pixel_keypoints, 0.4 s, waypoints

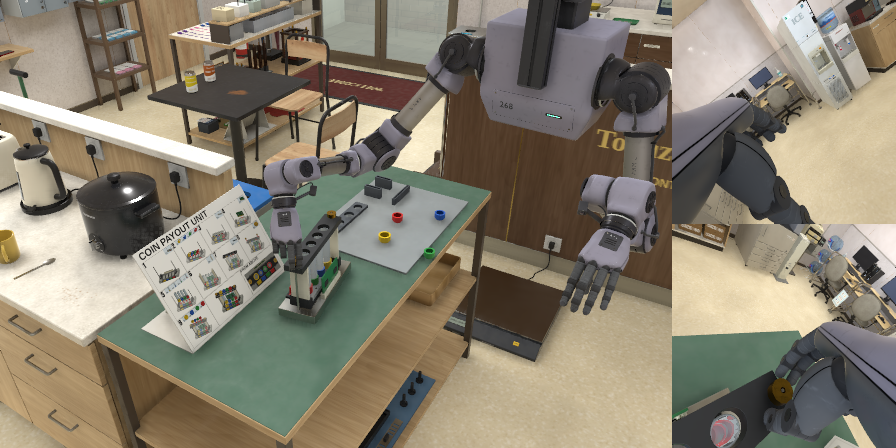R -108 92 1570, 1 84 55, 15 54 -83, 36, tips 15 21 124, 23 72 125, 5 72 125, -11 40 66, -27 38 59. L 469 139 1160, -21 93 30, 58 -13 80, 96, tips 15 12 123, 26 -105 124, 5 -106 125, -16 -106 122, -40 -102 103. Base. Camera 1116, -3 -84 -53

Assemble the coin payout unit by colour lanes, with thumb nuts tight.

R455492500448544494467556504t500500500i499499500m500501500r500500500l500500499 L761520500 B500500500
